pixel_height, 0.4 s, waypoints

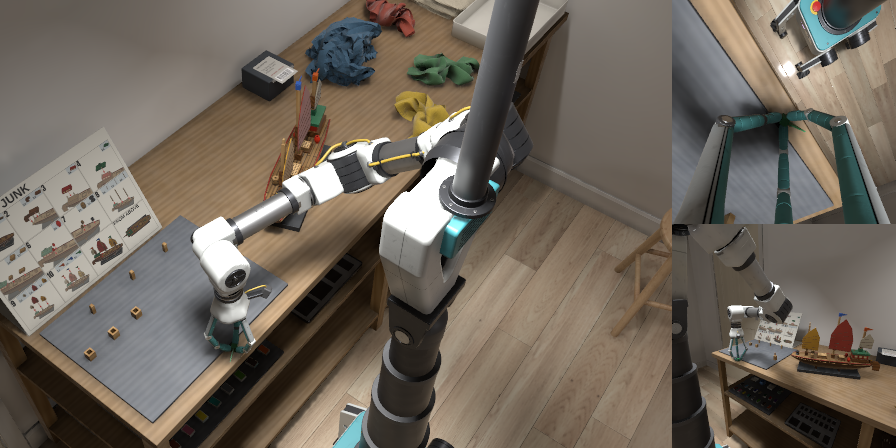R -163 1507 922, 0 100 -1, -14 -1 -99, 10, tips 0 -10 199, 11 6 199, -11 6 199. Base. Camera 1524, 3 76 65, 100 -5 0

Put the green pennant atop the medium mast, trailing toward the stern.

R233337043500498499490t500503499i493497497m507498498 B500500500
